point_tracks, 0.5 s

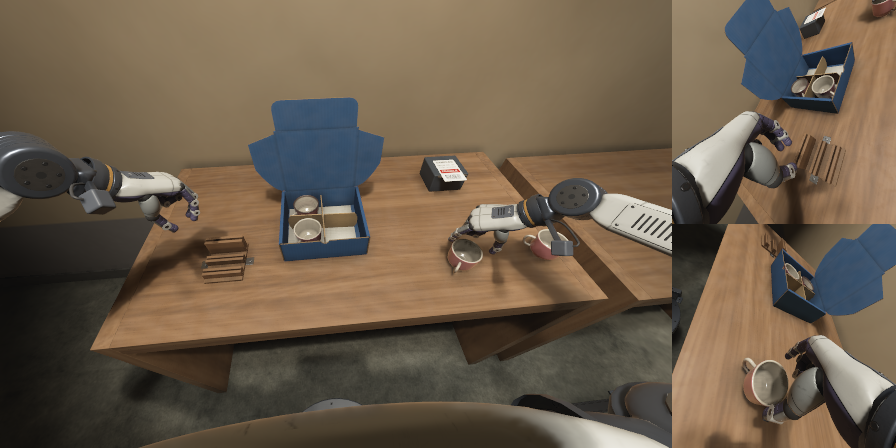R 346 50 623, 3 58 81, -92 -29 25, 58, tips 15 -3 124, 15 96 126, 6 44 74, -10 40 66, -22 39 59. L -324 -8 516, 0 65 76, -56 63 -54, 26, tips 15 -26 125, 24 -67 125, 6 -67 126, -10 -40 66, -22 -39 60. Base. Camera 1378, 0 -65 -76
0: (494.7, 213.8, 0.525)
1: (487.7, 247.6, 0.613)
2: (455.3, 238.1, 0.632)
3: (0.015, -0.003, 0.124)
4: (0.015, 0.096, 0.126)
5: (0.006, 0.044, 0.074)
6: (-0.010, 0.040, 0.066)
7: (-0.022, 0.039, 0.059)
10: (148.0, 173.1, 0.424)
11: (170.8, 225.9, 0.503)
12: (190.5, 212.4, 0.528)
13: (0.015, -0.026, 0.125)
14: (0.024, -0.067, 0.125)
15: (0.006, -0.067, 0.126)
16: (-0.010, -0.040, 0.066)
17: (-0.022, -0.039, 0.060)
base: (0.000, 0.000, 0.000)

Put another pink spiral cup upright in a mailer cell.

0: (492.4, 216.0, 0.531)
1: (487.6, 250.2, 0.617)
2: (452.6, 238.8, 0.640)
3: (0.015, -0.008, 0.124)
4: (0.016, 0.101, 0.126)
5: (0.006, 0.043, 0.073)
10: (147.8, 173.1, 0.424)
11: (170.7, 226.0, 0.503)
12: (190.4, 212.4, 0.527)
17: (-0.021, -0.039, 0.060)
